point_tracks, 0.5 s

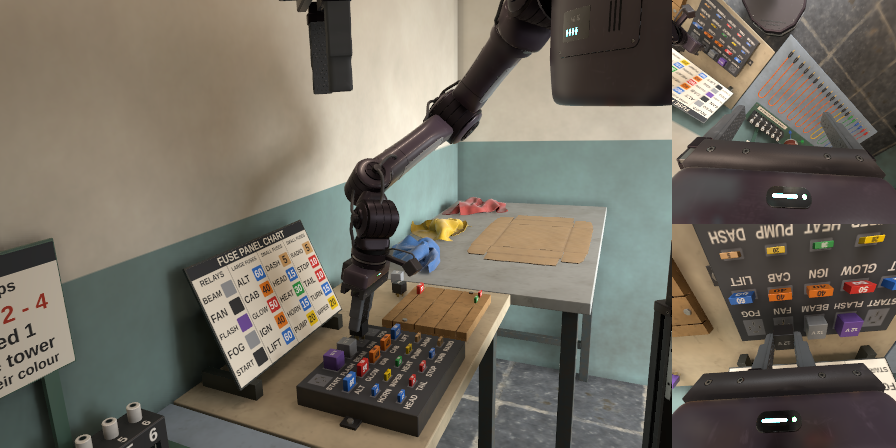R 44 185 996, -13 93 33, -47 23 -85, 27. L -6 -142 517, 6 97 23, 15 22 -96, 110. Base. Camera 498, -5 -97 -24
0: (367.4, 262.5, 0.957)
1: (363.3, 314.9, 1.016)
2: (352.6, 324.4, 0.977)
10: (321.7, -52.7, 0.489)
11: (340.1, 76.5, 0.454)
12: (320.9, 82.1, 0.579)
base: (0.000, 0.000, 0.000)

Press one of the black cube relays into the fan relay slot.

0: (367.5, 264.6, 0.958)
1: (360.3, 319.4, 1.006)
2: (355.8, 323.5, 0.989)
10: (321.5, -52.7, 0.489)
11: (339.9, 76.6, 0.454)
12: (320.7, 82.1, 0.579)
